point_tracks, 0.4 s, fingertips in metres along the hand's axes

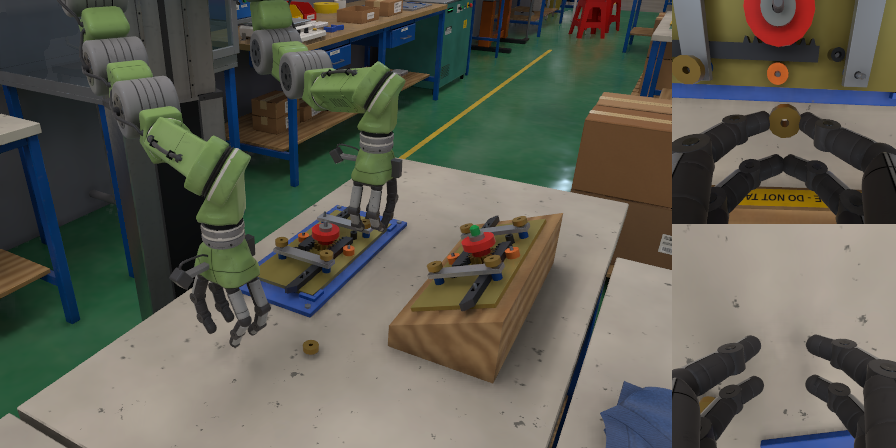R -158 155 901, -1 89 45, -79 -28 54, 35, tips 19 -25 147, 18 25 147, -18 26 147, -18 -25 147. L 71 -2 1118, 0 89 45, 49 -39 78, 18, tips 19 17 146, 18 -17 146, -18 -6 142, -18 6 142. Base. Camera 598, 0 -89 -45
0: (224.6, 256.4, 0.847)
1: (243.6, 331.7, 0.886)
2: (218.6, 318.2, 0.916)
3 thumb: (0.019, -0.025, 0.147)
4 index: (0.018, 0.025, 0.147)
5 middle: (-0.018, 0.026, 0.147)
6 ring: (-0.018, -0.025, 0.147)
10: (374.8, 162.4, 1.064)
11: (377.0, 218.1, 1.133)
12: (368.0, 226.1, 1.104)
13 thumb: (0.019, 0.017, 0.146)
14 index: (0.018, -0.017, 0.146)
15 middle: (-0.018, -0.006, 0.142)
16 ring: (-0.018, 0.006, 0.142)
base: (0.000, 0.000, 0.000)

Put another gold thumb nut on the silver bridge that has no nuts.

0: (224.5, 256.8, 0.847)
1: (243.5, 332.1, 0.886)
2: (218.4, 318.6, 0.916)
4 index: (0.018, 0.025, 0.146)
5 middle: (-0.018, 0.025, 0.147)
6 ring: (-0.018, -0.026, 0.147)
10: (374.7, 162.6, 1.064)
11: (375.2, 219.8, 1.127)
12: (369.7, 224.8, 1.109)
13 thumb: (0.019, 0.006, 0.141)
14 index: (0.018, 0.000, 0.140)
15 middle: (-0.018, -0.001, 0.139)
16 ring: (-0.018, 0.000, 0.140)
base: (0.000, -0.084, 0.219)
